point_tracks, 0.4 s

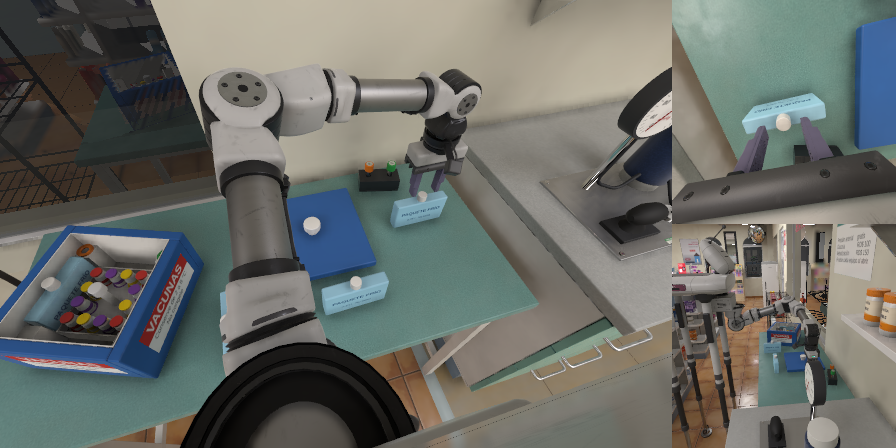R 205 -84 681, 0 62 78, -96 22 -17, 46. Base. Head -16 52. Camera 598, 0 -62 -79
0: (437.6, 143.8, 0.587)
1: (436.4, 184.2, 0.686)
2: (410.5, 189.8, 0.675)
base: (0.000, 0.000, 0.000)
head: (-0.275, 0.905)

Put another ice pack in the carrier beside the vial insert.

0: (434.8, 151.4, 0.602)
1: (427.0, 191.4, 0.698)
2: (415.9, 193.8, 0.693)
